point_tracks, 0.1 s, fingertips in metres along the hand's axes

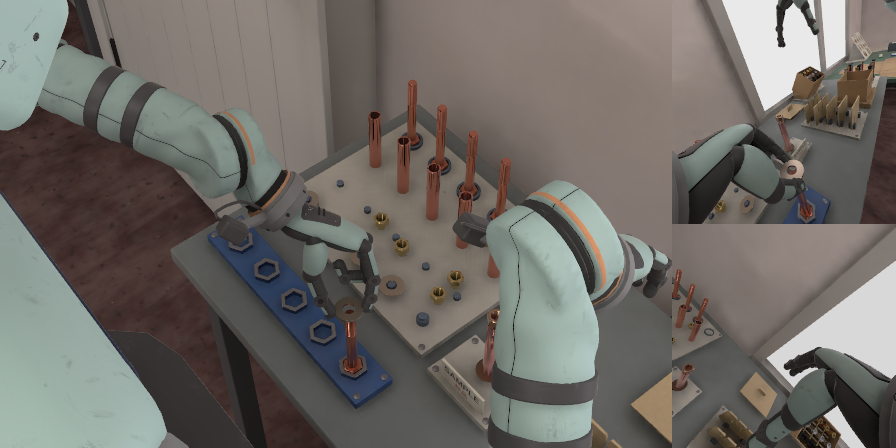R 221 73 867, 4 63 78, 80 -49 36, 81, tips 13 -10 103, 18 89 104, 3 90 105. L 13 82 1062, 14 92 36, -99 16 0, 14, tips 14 -20 104, 13 -57 106, 5 -37 58. Base. Camera 998, -4 -63 -78
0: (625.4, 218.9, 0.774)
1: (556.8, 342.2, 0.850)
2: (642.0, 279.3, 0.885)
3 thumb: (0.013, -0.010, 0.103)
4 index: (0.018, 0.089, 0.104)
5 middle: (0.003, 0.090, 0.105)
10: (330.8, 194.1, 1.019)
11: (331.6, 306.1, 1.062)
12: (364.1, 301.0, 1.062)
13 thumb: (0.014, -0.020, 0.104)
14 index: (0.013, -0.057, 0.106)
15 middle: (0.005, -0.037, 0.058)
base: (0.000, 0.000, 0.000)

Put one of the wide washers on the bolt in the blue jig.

0: (625.2, 219.1, 0.774)
1: (556.8, 342.3, 0.849)
2: (642.0, 279.4, 0.885)
10: (331.4, 197.5, 1.023)
11: (338.8, 308.0, 1.066)
12: (358.1, 304.9, 1.066)
13 thumb: (0.014, -0.026, 0.103)
14 index: (0.013, -0.051, 0.105)
